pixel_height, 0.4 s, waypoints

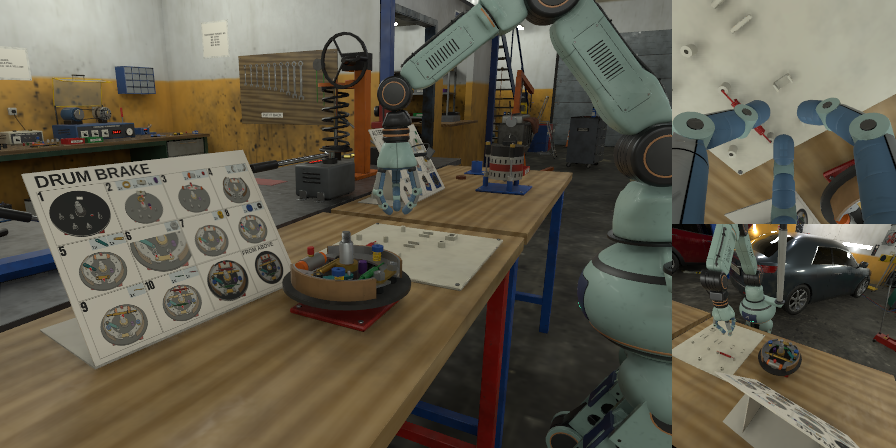R 138 237 1062, 4 100 -2, -8 -1 -100, 26, tips 0 -21 147, 18 10 147, -18 10 147. Base. Camera 355, 0 25 97, 100 1 0

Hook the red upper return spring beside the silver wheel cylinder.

R378218091499427503499i501500500m500500500 B500500500
